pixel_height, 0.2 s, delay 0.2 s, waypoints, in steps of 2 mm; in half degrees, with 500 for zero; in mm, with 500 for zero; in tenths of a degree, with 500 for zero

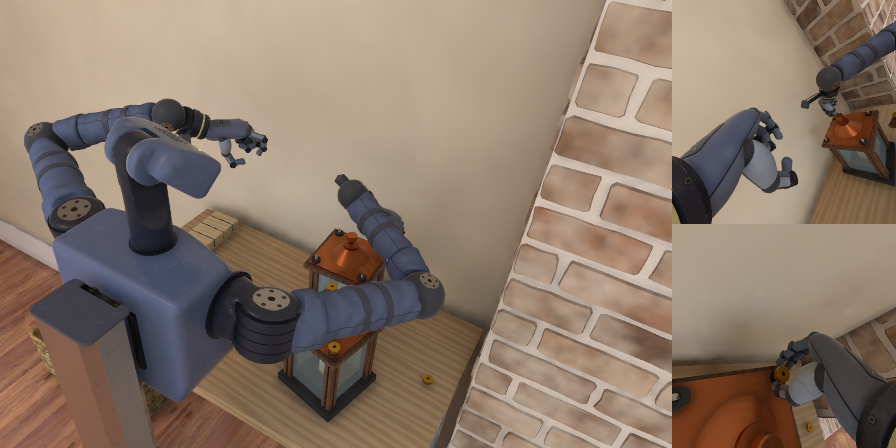R 189 918 1131, 5 100 3, 90 -5 43, 24, tips 14 27 124, 24 67 126, 6 67 125, -10 43 56, -22 42 51. L -152 713 1168, 46 88 11, -85 47 -22, 18, tips 17 -24 106, 17 -70 108, 6 -44 74, -10 -40 66, -21 -39 60. Base. Camera 1994, 4 61 79, 100 -7 0

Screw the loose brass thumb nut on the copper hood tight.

R382242538500451500509t500496500i500504500m500505500r500499504l501498502 L252159641500500500499t500501500i500499500m500500500r500500500l501500499 B500500500
